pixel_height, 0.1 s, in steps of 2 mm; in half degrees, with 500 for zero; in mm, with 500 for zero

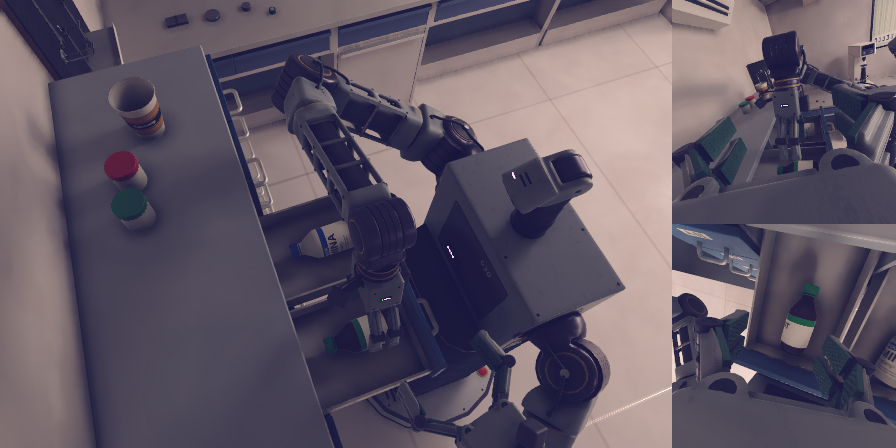R 69 802 214, 1 96 -27, -30 26 92, 92. L 143 648 113, -52 7 85, 85 -2 52, 112. Camera 2255, 1 90 44, 100 -1 0

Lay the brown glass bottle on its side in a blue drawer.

R375313739494501505500 L438360804500500500500
